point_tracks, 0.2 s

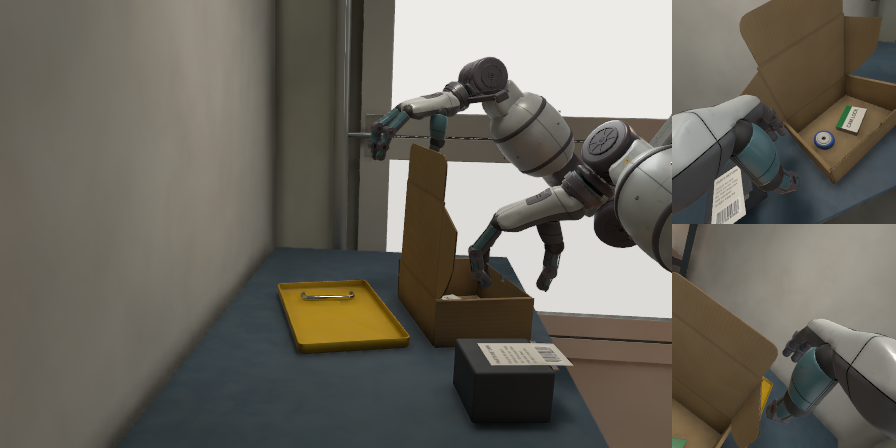R 139 -130 1353, -35 93 8, -88 -29 -37, 90, tips 21 3 153, 30 113 154, 6 113 154. L 294 86 1086, -6 93 37, 99 11 -12, 72, tips 21 -12 153, 30 -104 154, 6 -104 155. Base. Camera 455, 2 -98 -22
0: (423.6, 103.9, 1.343)
1: (425.0, 168.2, 1.374)
2: (379.8, 150.6, 1.332)
3: (0.021, 0.003, 0.153)
4: (0.030, 0.113, 0.154)
5: (0.006, 0.113, 0.154)
10: (525.4, 207.0, 1.042)
11: (542.3, 278.7, 1.080)
12: (485.1, 272.1, 1.092)
13: (0.021, -0.012, 0.153)
14: (0.030, -0.104, 0.154)
15: (0.006, -0.104, 0.155)
base: (0.000, 0.000, 0.000)

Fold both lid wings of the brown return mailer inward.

0: (431.9, 108.1, 1.287)
1: (431.5, 175.2, 1.317)
2: (384.4, 155.5, 1.279)
3: (0.022, 0.003, 0.153)
10: (533.6, 213.4, 0.976)
11: (549.4, 286.4, 1.028)
12: (483.2, 277.0, 1.036)
13: (0.021, -0.005, 0.153)
14: (0.030, -0.111, 0.154)
15: (0.006, -0.111, 0.155)
